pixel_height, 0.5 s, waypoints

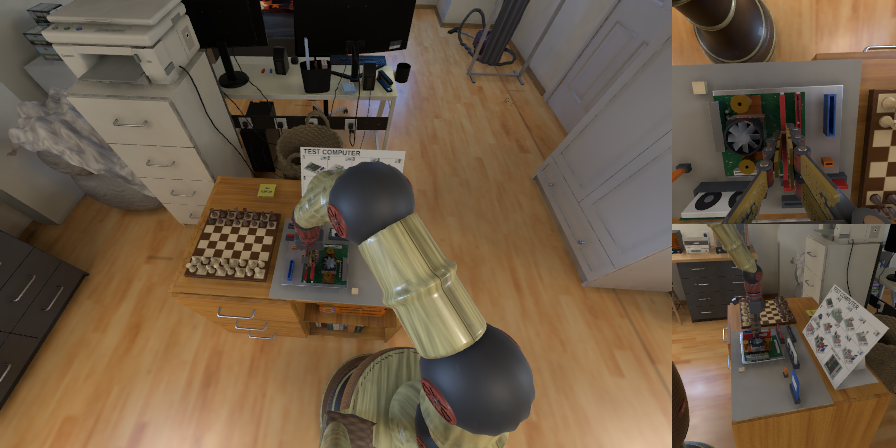R -82 877 419, 0 100 0, -100 0 6, 6. Camera 964, 0 84 55, 100 0 0

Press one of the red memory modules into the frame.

R312259082500501500494
